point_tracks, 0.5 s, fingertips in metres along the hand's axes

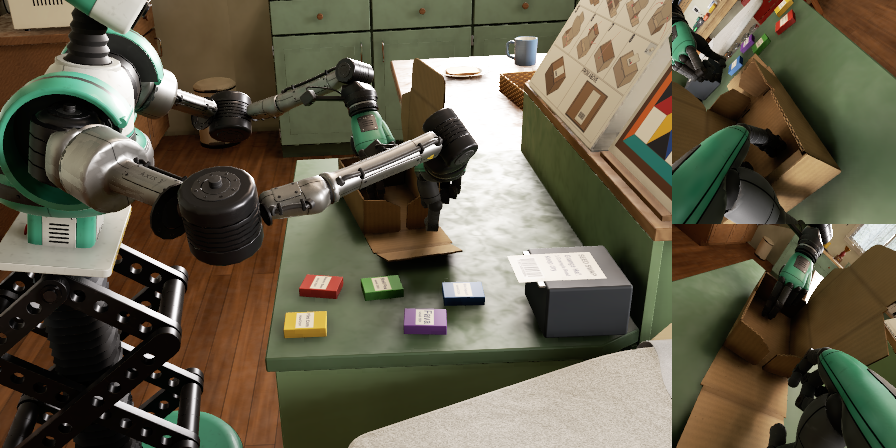R 148 -8 1213, 5 84 54, -1 -54 84, 27, tips 17 19 106, 16 78 108, 6 44 75, -10 40 66, -22 39 60. L 68 -80 1485, 15 88 45, -16 -42 89, 92, tips 15 6 125, 23 -101 125, 6 -100 125, -10 -41 66, -21 -39 59. Base. Camera 567, -5 -91 -42
0: (428.1, 151.2, 1.149)
1: (428.8, 225.7, 1.193)
2: (425.3, 210.2, 1.233)
3 thumb: (0.017, 0.019, 0.106)
4 index: (0.016, 0.078, 0.108)
5 middle: (0.006, 0.044, 0.075)
6 ring: (-0.010, 0.040, 0.066)
7 little: (-0.022, 0.039, 0.060)
10: (361.3, 125.3, 1.431)
11: (363.8, 172.1, 1.535)
12: (375.2, 193.5, 1.435)
13 thumb: (0.015, 0.006, 0.125)
14 index: (0.023, -0.101, 0.125)
15 middle: (0.006, -0.100, 0.125)
16 ring: (-0.010, -0.041, 0.066)
17 little: (-0.021, -0.039, 0.059)
base: (0.000, 0.000, 0.000)

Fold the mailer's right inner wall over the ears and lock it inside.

0: (436.9, 184.6, 1.134)
1: (437.1, 259.0, 1.177)
2: (433.2, 241.2, 1.220)
3 thumb: (0.016, 0.016, 0.107)
5 middle: (0.006, 0.043, 0.075)
6 ring: (-0.010, 0.040, 0.065)
7 little: (-0.021, 0.039, 0.060)
10: (363.2, 134.0, 1.434)
11: (363.8, 177.8, 1.543)
12: (375.6, 202.8, 1.442)
14 index: (0.024, -0.099, 0.126)
15 middle: (0.006, -0.113, 0.124)
16 ring: (-0.010, -0.040, 0.066)
